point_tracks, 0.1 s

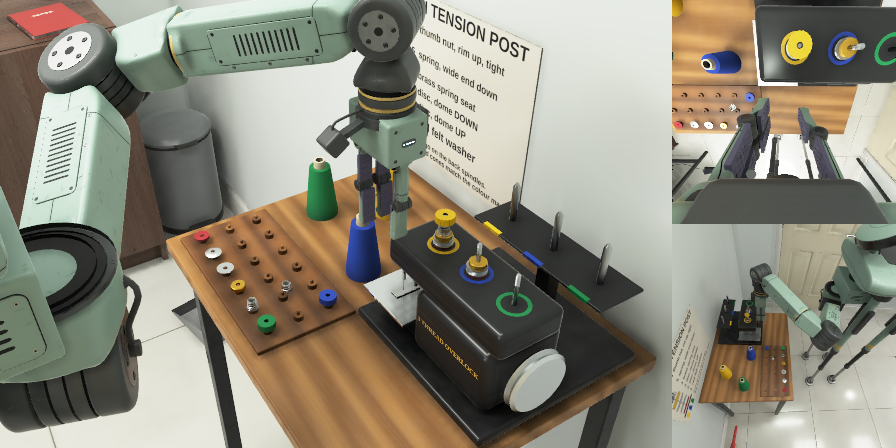R 62 -12 860, 4 80 60, 51 50 -70, 36. Base. Camera 715, -3 -80 -59
0: (386.1, 126.8, 0.788)
1: (373.3, 202.3, 0.880)
2: (399.1, 224.8, 0.840)
base: (0.000, 0.000, 0.000)

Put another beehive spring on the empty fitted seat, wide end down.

0: (349.9, 139.2, 0.813)
1: (340.5, 211.6, 0.904)
2: (364.0, 233.9, 0.864)
